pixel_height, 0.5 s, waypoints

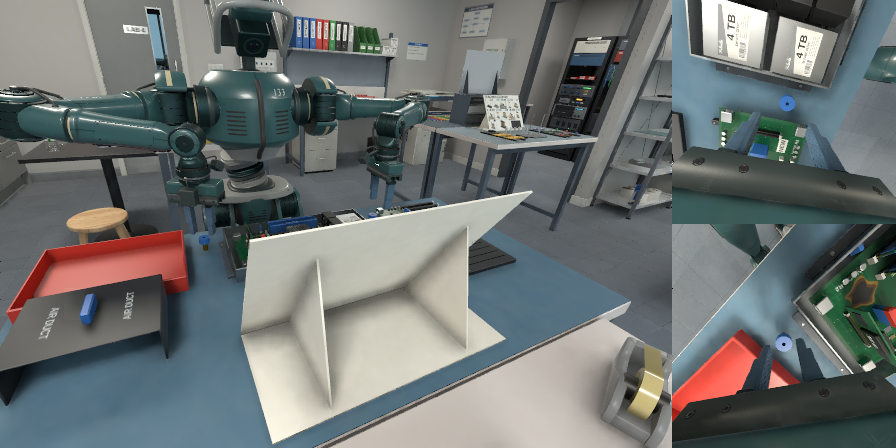R -299 361 672, 0 100 0, 100 0 -6, 33. L 145 341 858, -1 100 0, -43 0 90, 63. Base. Camera 419, 2 44 90, 100 -5 0

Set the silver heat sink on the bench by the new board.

R201222073501567500500 L379199078500500500500 B500500500
